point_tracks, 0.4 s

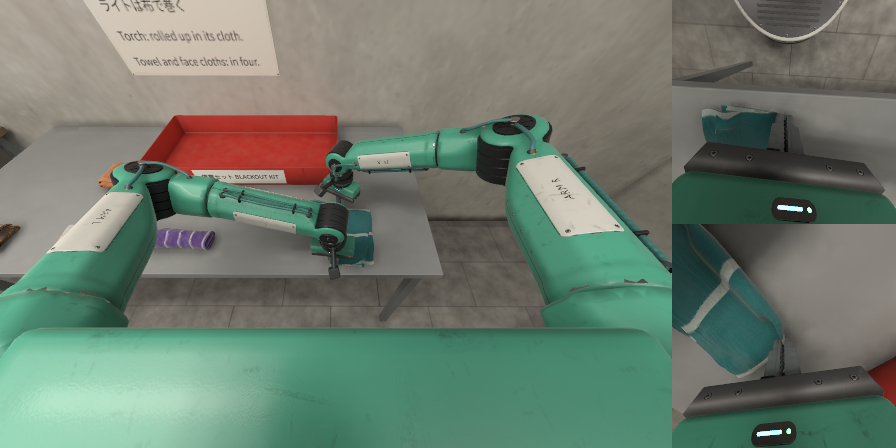R 20 -57 784, 2 61 79, -83 -43 36, 3. L -5 107 669, 2 52 85, -99 -10 8, 2. Base. Head 0 55. Camera 626, 0 -57 -82
0: (340.7, 180.7, 0.690)
1: (343.6, 208.2, 0.780)
2: (338.0, 205.5, 0.788)
10: (331.9, 240.5, 0.566)
11: (329.6, 258.5, 0.669)
12: (337.0, 259.3, 0.668)
base: (0.000, 0.000, 0.000)
head: (0.000, 0.960)

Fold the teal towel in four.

0: (341.6, 180.0, 0.686)
1: (344.2, 207.5, 0.777)
2: (338.5, 204.8, 0.785)
10: (332.6, 240.0, 0.564)
11: (329.7, 258.3, 0.666)
12: (337.4, 259.2, 0.664)
